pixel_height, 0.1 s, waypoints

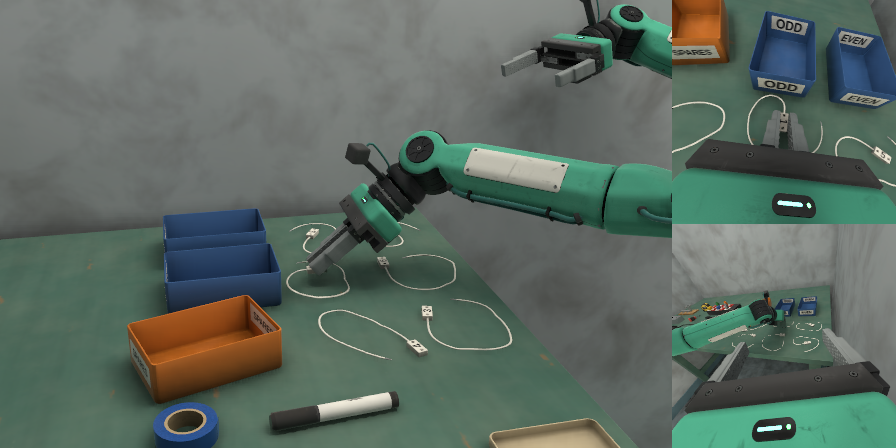R 323 219 1207, -83 25 -50, -51 2 86, 110. L -24 438 949, -74 65 -16, -21 0 98, 12. Camera 470, 0 37 93, 100 0 0

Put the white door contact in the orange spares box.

R534072250500500500500 L318239065500500500488
